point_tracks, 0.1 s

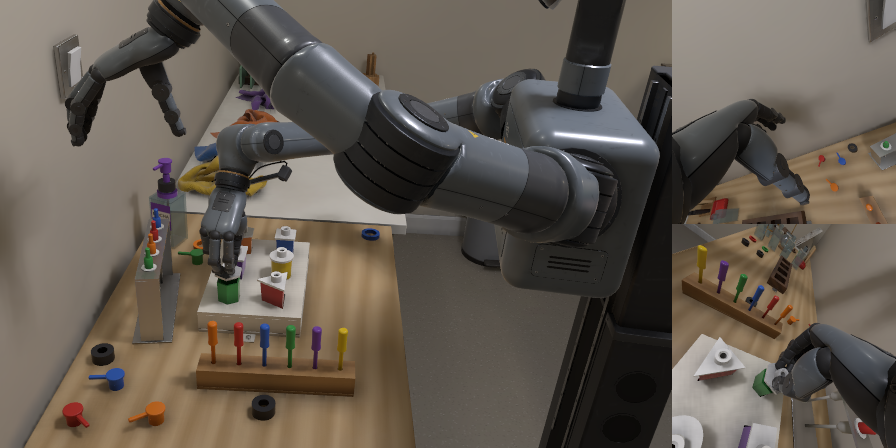R -196 73 1208, -6 88 48, -25 45 -86, 11, tips 17 32 123, 25 58 124, 6 60 125, -14 42 57. L -265 -124 846, -6 88 47, 98 -4 21, 96, tips 17 13 122, 29 -106 123, 6 -107 125, -18 -107 121. Base. Camera 764, 6 -88 -47
0: (227.2, 204.7, 1.151)
1: (231.6, 258.6, 1.221)
2: (225.1, 267.0, 1.195)
3: (0.017, 0.032, 0.123)
4: (0.025, 0.058, 0.124)
5: (0.006, 0.060, 0.125)
6: (-0.014, 0.042, 0.057)
10: (121.1, 31.6, 0.790)
11: (175.8, 126.0, 0.858)
12: (81.9, 126.9, 0.834)
13: (0.017, 0.013, 0.122)
14: (0.029, -0.106, 0.123)
15: (0.006, -0.107, 0.125)
16: (-0.018, -0.107, 0.121)
base: (0.000, 0.000, 0.000)

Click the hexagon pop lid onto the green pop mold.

0: (221.6, 210.3, 1.142)
1: (230.4, 261.6, 1.218)
2: (226.2, 268.0, 1.202)
3: (0.018, 0.045, 0.119)
4: (0.024, 0.052, 0.122)
5: (0.006, 0.052, 0.122)
6: (-0.013, 0.042, 0.056)
10: (121.3, 31.6, 0.789)
11: (175.9, 126.0, 0.858)
12: (82.0, 126.9, 0.834)
